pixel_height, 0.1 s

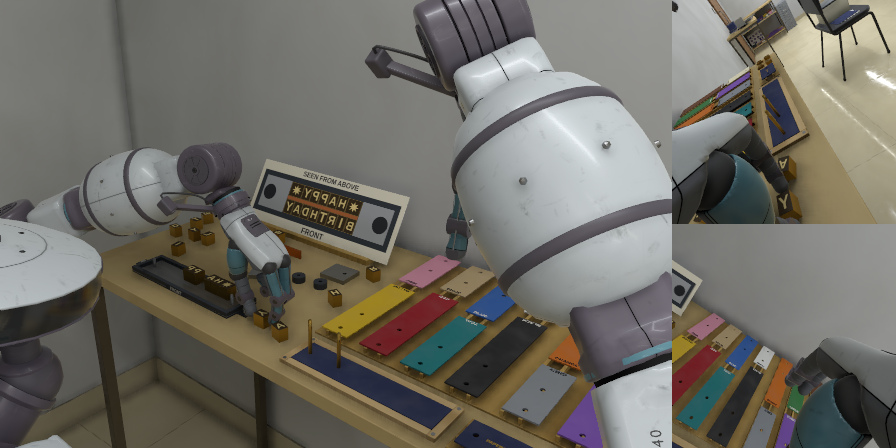R 176 275 670, 0 100 0, 64 0 77, 119, tips 21 -14 152, 30 130 154, 6 130 155. L -117 535 923, 3 100 -2, -81 4 58, 17, tips 21 -32 153, 23 -85 155, 8 -54 93. Base. Camera 562, 0 38 92, 100 -1 0

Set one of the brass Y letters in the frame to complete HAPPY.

L261309027500500500492t500495500i501508500m500500500 B500500500
